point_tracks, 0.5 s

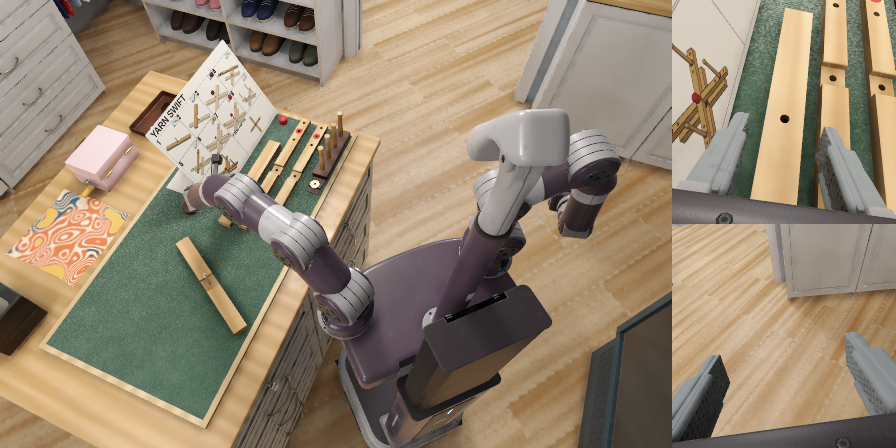R 631 -99 1270, 33 -45 83, 94 23 -25, 94. L -288 -131 1415, 32 -28 91, 92 32 -22, 56. Base. Camera 1214, -3 -51 -86
0: (570.4, 204.8, 1.170)
1: (544.4, 182.3, 1.284)
2: (589.0, 191.1, 1.255)
10: (218.7, 188.2, 1.306)
11: (251.2, 183.7, 1.406)
12: (229.3, 176.3, 1.423)
base: (0.000, 0.000, 0.000)

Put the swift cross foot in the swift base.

0: (570.4, 204.8, 1.170)
1: (544.4, 182.3, 1.284)
2: (589.0, 191.0, 1.255)
10: (221.7, 193.4, 1.326)
11: (251.8, 187.8, 1.428)
12: (233.3, 181.5, 1.442)
